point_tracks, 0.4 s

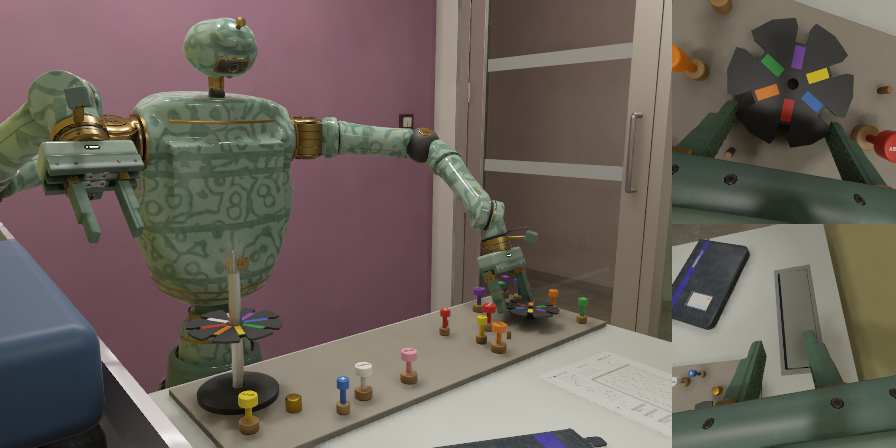R -261 4 666, 46 79 -40, -76 11 -64, 40. L 406 179 1281, 26 95 -15, -78 12 -62, 91. Base. Camera 458, -1 -98 -18
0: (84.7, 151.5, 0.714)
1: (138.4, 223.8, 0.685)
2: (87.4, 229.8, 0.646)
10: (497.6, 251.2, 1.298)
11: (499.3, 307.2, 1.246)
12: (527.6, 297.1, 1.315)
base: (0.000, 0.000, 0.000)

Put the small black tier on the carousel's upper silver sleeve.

0: (84.2, 151.4, 0.714)
1: (137.9, 223.5, 0.685)
2: (86.8, 229.5, 0.646)
10: (483.5, 219.6, 1.273)
11: (481.1, 274.8, 1.227)
12: (513.7, 268.3, 1.277)
